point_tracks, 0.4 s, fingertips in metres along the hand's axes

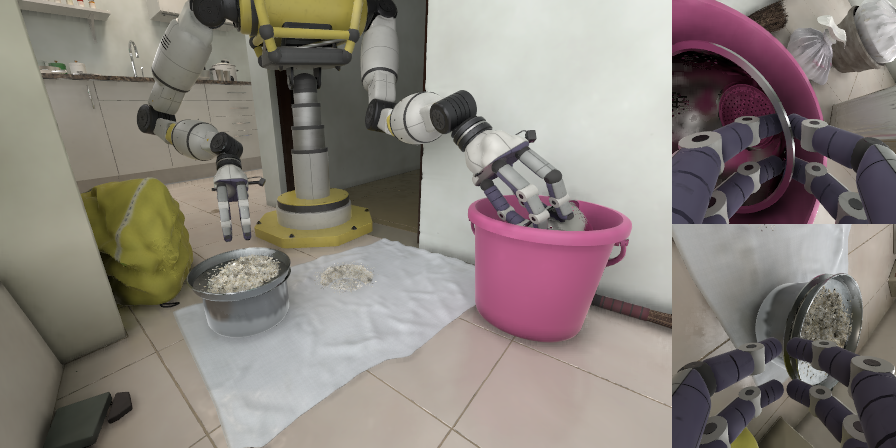R -313 27 981, 23 90 -38, 22 -43 -88, 5, tips 30 -14 234, 29 16 234, -29 15 234, -29 -13 234. L 455 -9 665, 48 81 -34, -18 -29 -94, 0, tips 29 12 233, 29 -12 234, -29 -13 233, -29 10 233. Camera 513, -5 -94 -32
0: (232.3, 198.8, 1.027)
1: (236.5, 233.1, 0.992)
2: (236.1, 230.0, 0.970)
3 thumb: (0.030, -0.014, 0.234)
4 index: (0.029, 0.016, 0.234)
5 middle: (-0.029, 0.015, 0.234)
6 ring: (-0.029, -0.013, 0.234)
10: (509.4, 176.5, 0.706)
11: (549.2, 217.3, 0.655)
12: (544.9, 220.2, 0.674)
13 thumb: (0.029, 0.012, 0.233)
14 index: (0.029, -0.012, 0.234)
15 middle: (-0.029, -0.013, 0.233)
16 ring: (-0.029, 0.010, 0.233)

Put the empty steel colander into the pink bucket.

0: (229.8, 181.5, 1.021)
1: (234.1, 217.6, 1.000)
2: (233.0, 209.4, 0.951)
3 thumb: (0.030, -0.031, 0.234)
4 index: (0.029, 0.030, 0.234)
5 middle: (-0.029, 0.031, 0.235)
6 ring: (-0.029, -0.031, 0.234)
10: (513.9, 200.4, 0.721)
11: (549.1, 244.4, 0.675)
12: (544.1, 246.4, 0.694)
13 thumb: (0.029, -0.004, 0.225)
14 index: (0.029, 0.013, 0.221)
15 middle: (-0.029, 0.013, 0.220)
16 ring: (-0.028, -0.014, 0.221)
